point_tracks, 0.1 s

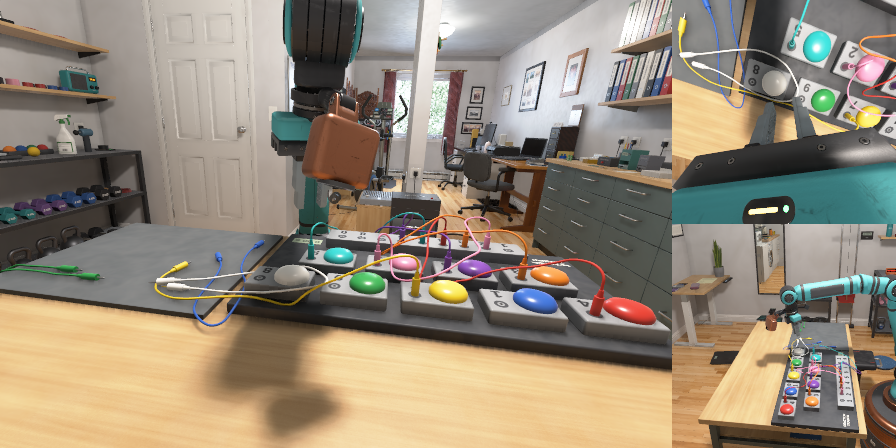R -38 -38 487, -10 88 47, 92 -9 37, 25. Base. Camera 289, 3 -96 -29
0: (315.5, 115.0, 0.430)
1: (295.2, 198.5, 0.478)
2: (323.5, 196.6, 0.495)
base: (0.000, 0.000, 0.000)

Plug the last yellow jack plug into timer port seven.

0: (280.6, 113.6, 0.463)
1: (265.5, 196.2, 0.490)
2: (288.4, 192.3, 0.522)
